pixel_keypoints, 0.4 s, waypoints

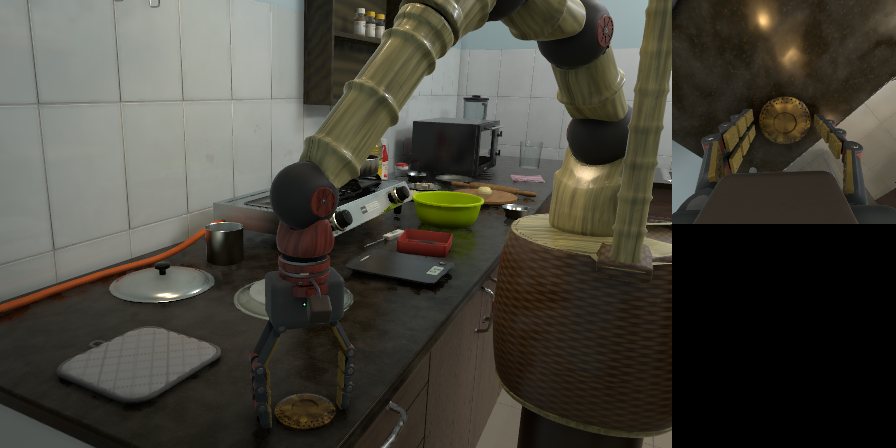R -42 235 728, -2 97 25, 95 -6 30, 94. Base. Camera 425, 2 -97 -25

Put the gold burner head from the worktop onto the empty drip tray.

R467639501434771506500756496 B500500500
